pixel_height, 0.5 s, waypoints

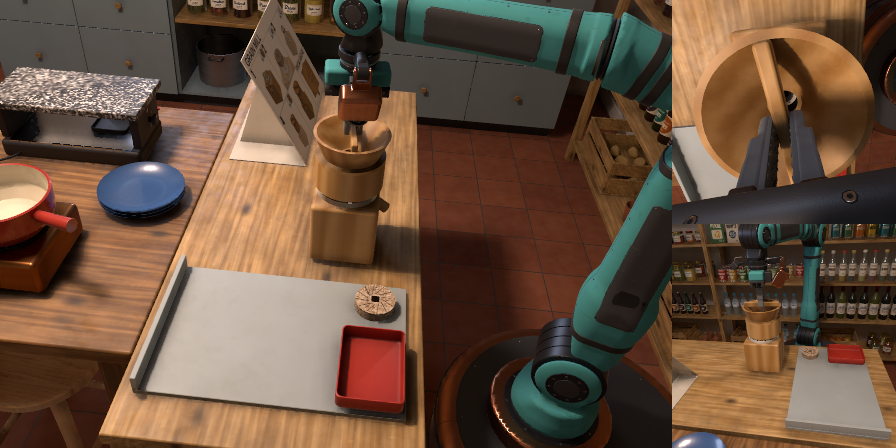R 63 578 971, 0 100 0, 100 0 3, 12. Camera 860, 3 64 77, 100 -5 0

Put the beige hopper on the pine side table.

R331069383499556500488
